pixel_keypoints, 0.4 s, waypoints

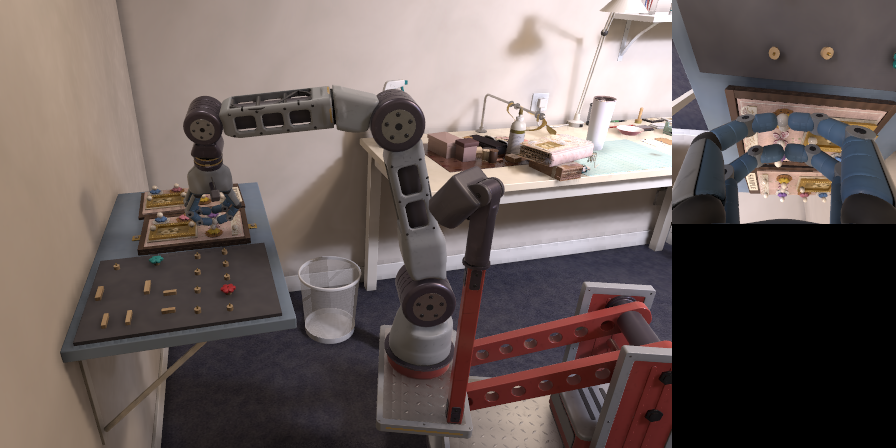R -282 -11 1154, -9 77 63, -93 16 -33, 9, tips 19 -13 131, 18 12 131, -18 8 129, -18 -8 129. Base. Camera 1382, 0 -90 -44

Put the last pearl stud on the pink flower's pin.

R355409557359472551352475551t500503499i500496498m500500500r500500500 B501500500
